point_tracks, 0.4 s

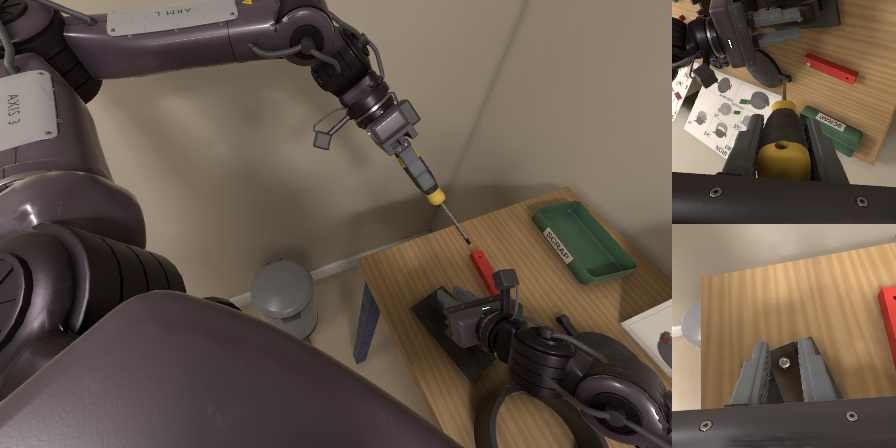R 217 134 594, -18 -18 97, 97 -21 15, 23. L 135 -73 496, 62 71 32, -5 -37 93, 33. Base. Camera 1506, 0 -59 -81
0: (492.3, 325.7, 0.478)
1: (439.4, 296.8, 0.590)
2: (460.1, 291.4, 0.597)
10: (376.2, 114.1, 0.458)
11: (415.6, 172.9, 0.521)
12: (425.5, 180.8, 0.472)
base: (0.000, 0.000, 0.000)

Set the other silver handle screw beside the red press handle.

0: (490.8, 327.6, 0.483)
1: (444.2, 297.1, 0.597)
2: (453.7, 294.6, 0.600)
10: (376.2, 114.0, 0.458)
11: (418.5, 175.1, 0.505)
12: (422.3, 178.1, 0.487)
